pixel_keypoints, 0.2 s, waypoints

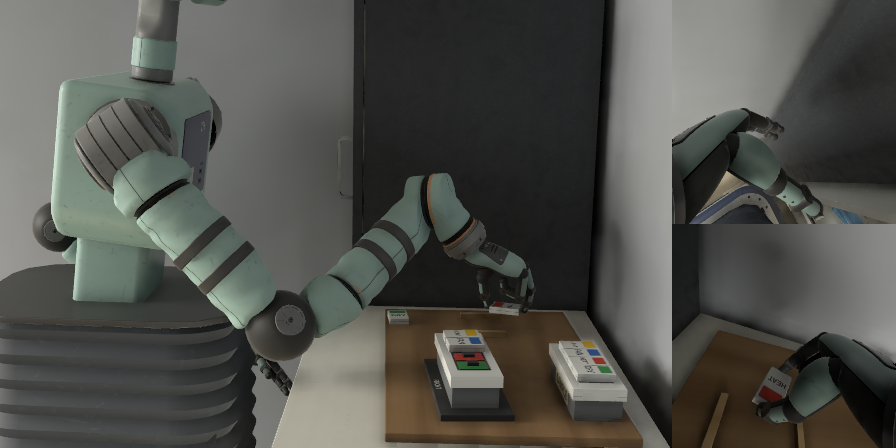R 255 118 1407, 16 85 51, 91 8 -41, 27, tips 13 9 104, 13 60 105, 6 37 53. L -105 287 1751, 59 63 -51, -34 -38 -86, 81, tips 13 10 103, 18 -89 104, 3 -89 105. Base. Camera 1301, 0 -98 -20

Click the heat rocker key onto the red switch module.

R636520485641623480661629480t502521497i503481495m500500500 L407665500431722500452742500 B500500500
